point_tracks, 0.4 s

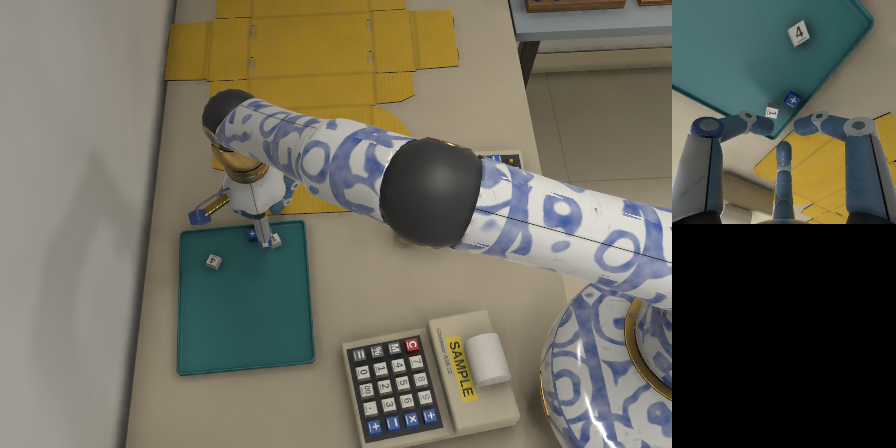R -108 -7 1056, 6 47 88, -17 -86 47, 25, tips 0 -21 133, 18 10 133, -18 10 133. Base. Camera 974, -4 -47 -88
0: (250.6, 176.8, 0.950)
1: (265.5, 231.3, 1.045)
2: (262.0, 205.8, 1.066)
3: (0.000, -0.021, 0.133)
4: (0.018, 0.010, 0.133)
5: (-0.018, 0.010, 0.133)
base: (0.000, 0.000, 0.000)

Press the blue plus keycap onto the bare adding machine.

0: (237.1, 185.5, 0.972)
1: (251.7, 238.4, 1.067)
2: (248.2, 213.5, 1.088)
4: (0.017, 0.010, 0.133)
